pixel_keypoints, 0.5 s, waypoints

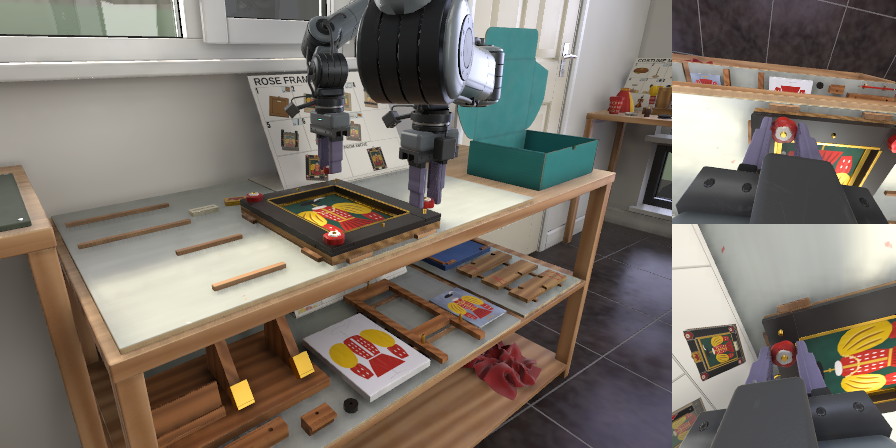R -13 -134 1019, 1 93 36, 54 30 -78, 33. L 161 -47 793, 0 93 36, -84 20 -51, 32. Base. Camera 326, -1 -93 -36

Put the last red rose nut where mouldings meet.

R492333498488410494498415502 L592360498578464501596457495 B490481469
